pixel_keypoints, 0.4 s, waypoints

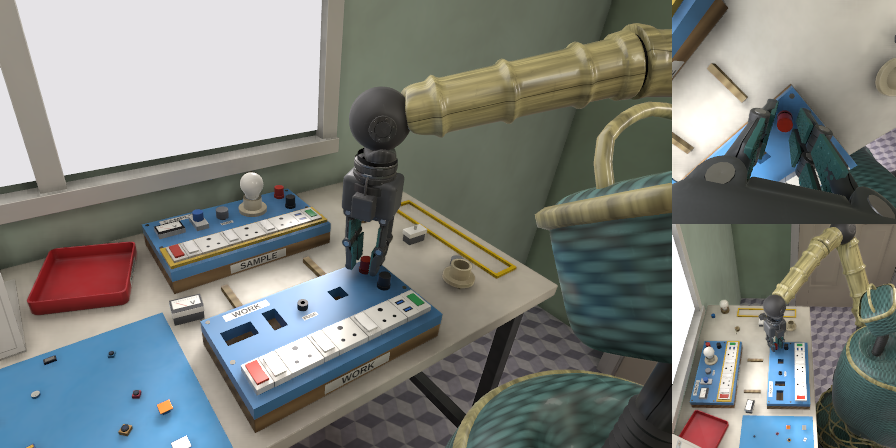R 50 52 755, -5 85 52, 92 25 -31, 27. Camera 509, 5 -85 -52

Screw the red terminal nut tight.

R536449501517551479541541524
